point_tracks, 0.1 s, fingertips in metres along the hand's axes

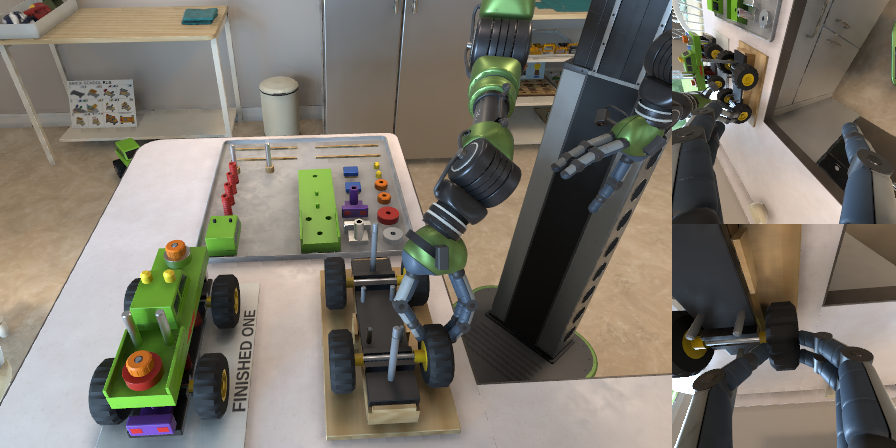R 144 154 690, 4 99 16, 100 -5 6, 26, tips 0 -22 144, 12 21 146, -12 21 146. L 424 -63 822, -65 70 28, 68 39 62, 126, tips 0 75 145, 12 -74 147, -12 -74 147. Base. Camera 1567, 0 -78 -63
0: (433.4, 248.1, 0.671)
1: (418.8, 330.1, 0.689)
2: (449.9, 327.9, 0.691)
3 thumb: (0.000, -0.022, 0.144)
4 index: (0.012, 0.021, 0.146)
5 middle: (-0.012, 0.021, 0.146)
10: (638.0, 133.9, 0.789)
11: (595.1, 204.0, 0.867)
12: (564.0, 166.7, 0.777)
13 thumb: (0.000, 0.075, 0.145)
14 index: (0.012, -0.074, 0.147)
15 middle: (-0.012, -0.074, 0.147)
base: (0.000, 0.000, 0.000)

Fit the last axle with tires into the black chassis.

0: (433.2, 250.5, 0.675)
1: (423.6, 331.7, 0.693)
2: (444.4, 330.3, 0.694)
3 thumb: (0.000, 0.003, 0.134)
4 index: (0.012, 0.000, 0.138)
5 middle: (-0.012, 0.001, 0.138)
10: (637.9, 133.8, 0.789)
11: (595.1, 204.0, 0.867)
12: (564.0, 166.7, 0.777)
